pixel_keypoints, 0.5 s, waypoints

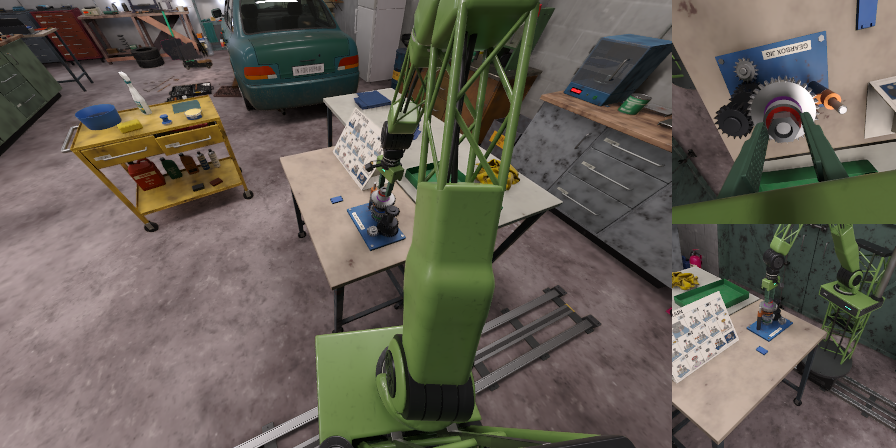R 197 -133 915, 0 65 76, -42 -69 59, 42. Base. Camera 793, 0 -65 -76

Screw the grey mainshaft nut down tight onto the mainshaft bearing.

R552413500554452513540447487 B500500500
